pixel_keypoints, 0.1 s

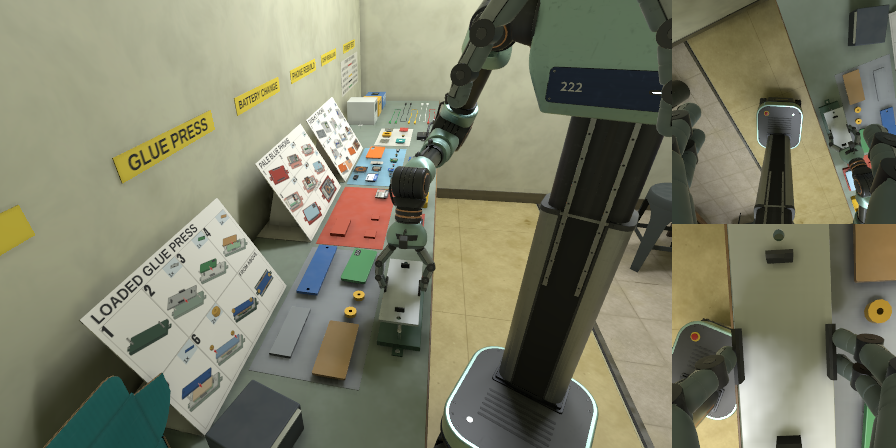R 157 137 872, -3 97 22, -97 -8 22, 75, tips 0 -46 146, 12 46 147, -12 46 147. L 166 -96 285, 6 86 51, -78 -28 56, 126, tips 0 75 145, 12 -74 147, -12 -74 147. Base. Camera 663, -5 -86 -51

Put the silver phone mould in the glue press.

R570516505584592507549586503t500532493i500473496m500474497 L761086501622300501835328501 B500500500
